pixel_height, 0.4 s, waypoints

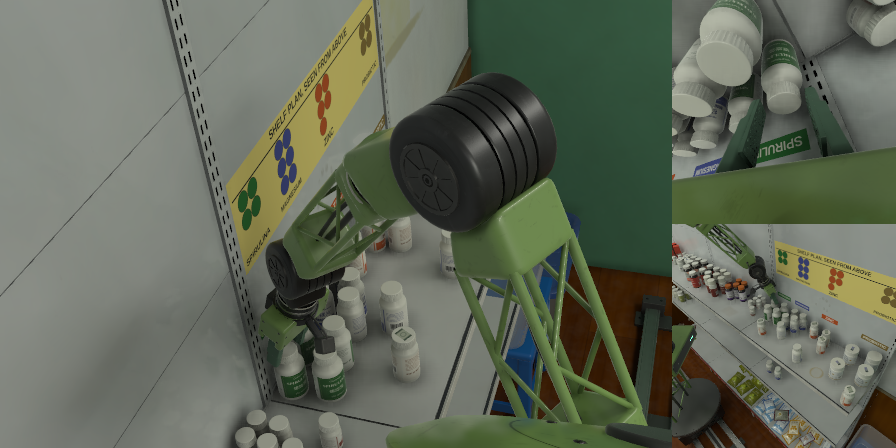R -204 1052 1030, -27 94 21, -62 0 -78, 48. Base. Camera 1145, -7 61 79, 99 11 0

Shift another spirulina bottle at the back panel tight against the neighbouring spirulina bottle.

R285353085 B500500500
